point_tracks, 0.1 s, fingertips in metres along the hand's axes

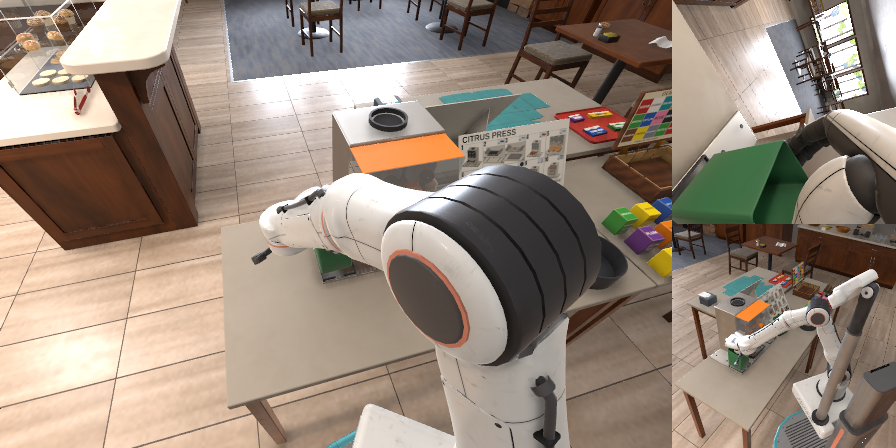R -17 15 858, 48 40 78, -26 -78 56, 104, tips 22 5 177, 34 130 178, 9 131 178, -14 60 80, -31 60 72. Base. Camera 827, 0 -67 -74
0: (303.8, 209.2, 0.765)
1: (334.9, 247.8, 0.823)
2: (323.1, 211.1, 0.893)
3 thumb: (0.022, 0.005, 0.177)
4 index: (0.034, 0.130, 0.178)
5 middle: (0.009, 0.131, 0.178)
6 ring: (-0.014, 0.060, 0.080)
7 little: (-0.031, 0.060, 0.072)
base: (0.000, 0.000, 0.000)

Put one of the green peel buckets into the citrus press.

0: (303.4, 209.2, 0.766)
1: (333.8, 245.4, 0.828)
2: (323.7, 213.3, 0.890)
3 thumb: (0.023, 0.036, 0.176)
4 index: (0.032, 0.115, 0.179)
5 middle: (0.009, 0.114, 0.177)
6 ring: (-0.015, 0.060, 0.080)
7 little: (-0.030, 0.059, 0.072)
